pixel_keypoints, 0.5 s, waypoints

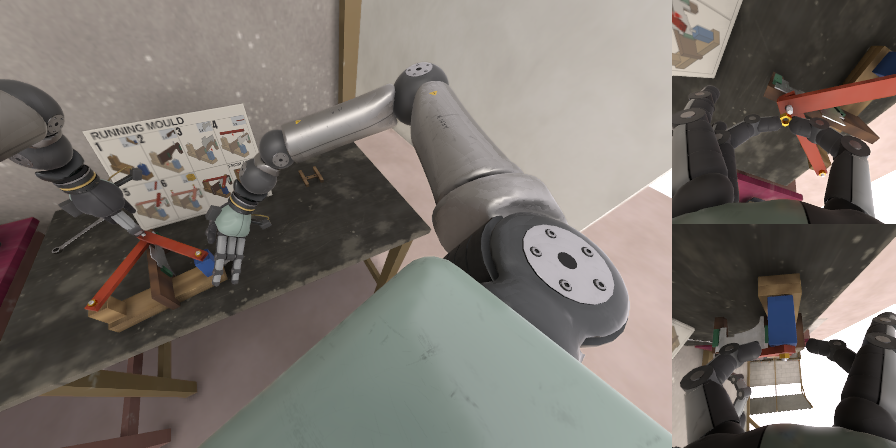R -307 68 560, -60 74 32, 54 66 -53, 47, tips 0 -34 129, 23 98 133, 0 31 131, -23 102 129. L -503 11 562, 0 61 79, 80 47 -36, 7, tips 0 15 129, 23 -78 145, 0 -10 130, -23 -79 145. Base. Camera 586, 0 -62 -79

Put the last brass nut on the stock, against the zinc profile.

R399486499374523503382556496t500500501i500504496m500500500r500500500 L266458513307511514303506509t500496497i500500500m500508496r500500500 B500500500
